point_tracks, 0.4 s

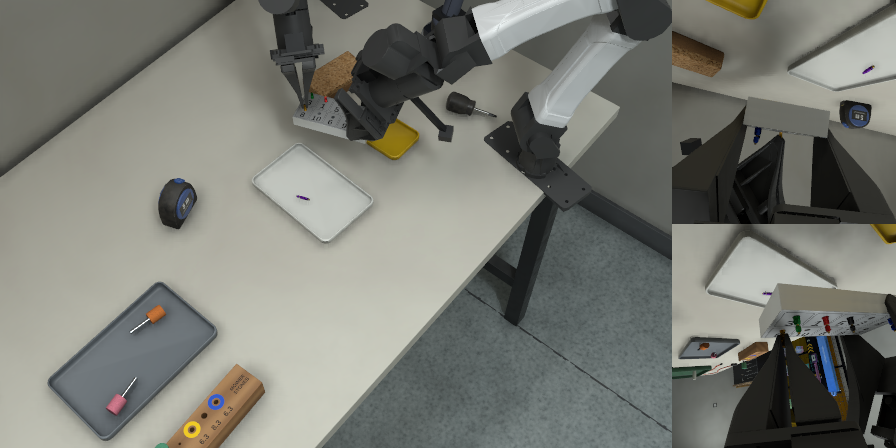R -53 -203 1336, 14 96 24, 99 -14 1, 4. L 40 -167 1331, -66 15 74, -38 78 -50, 60. Camera 1120, -5 -55 -83
0: (292.2, 26.6, 1.306)
1: (296.0, 101.3, 1.336)
2: (310.1, 99.3, 1.336)
10: (412.3, 103.2, 1.243)
11: (350.3, 139.3, 1.311)
12: (368.0, 104.7, 1.351)

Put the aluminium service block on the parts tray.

0: (292.1, 28.2, 1.310)
1: (297.3, 102.6, 1.338)
2: (309.2, 100.8, 1.338)
10: (412.4, 103.4, 1.243)
11: (351.7, 137.3, 1.314)
12: (367.0, 107.2, 1.348)
